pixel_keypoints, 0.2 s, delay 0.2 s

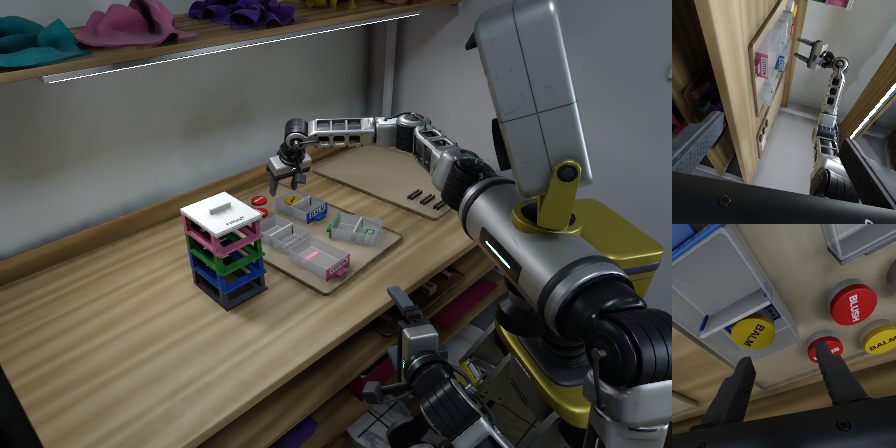R -149 -101 1407, -24 60 76, -82 29 -49, 58. L 100 169 848, -24 -36 90, -3 -92 -38, 110. Base. Camera 738, 1 -85 -53

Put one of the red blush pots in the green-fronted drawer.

R421402472440452459412452487 L585711500 B500500500
